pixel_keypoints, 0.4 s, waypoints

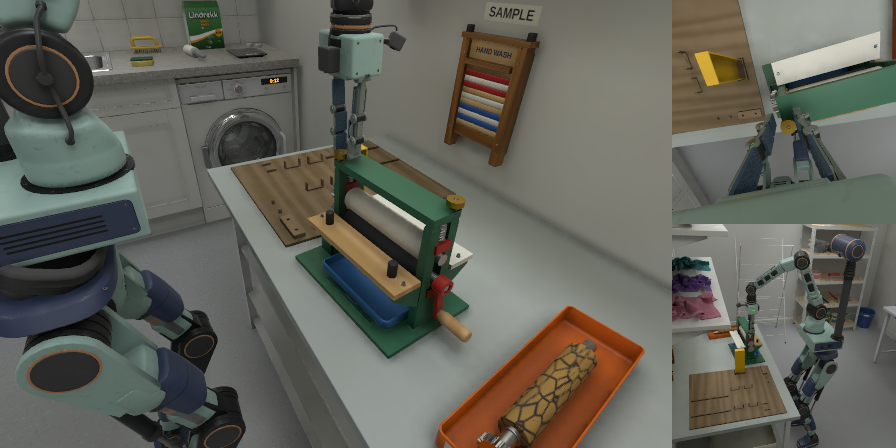R 20 -147 673, -1 83 56, 57 47 -68, 31. Base. Camera 519, 1 -83 -56

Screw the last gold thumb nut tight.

R497281466489380468503394472 B500500500
